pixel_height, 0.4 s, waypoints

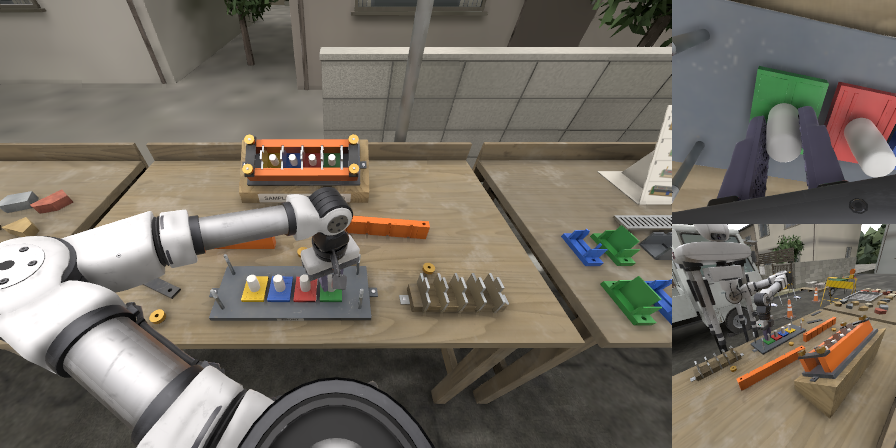R -11 526 333, 0 100 0, -91 0 -42, 23. Base. Head 0 45. Camera 572, 0 71 71, 100 0 0

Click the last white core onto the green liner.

R330282046500500500511 B500500500
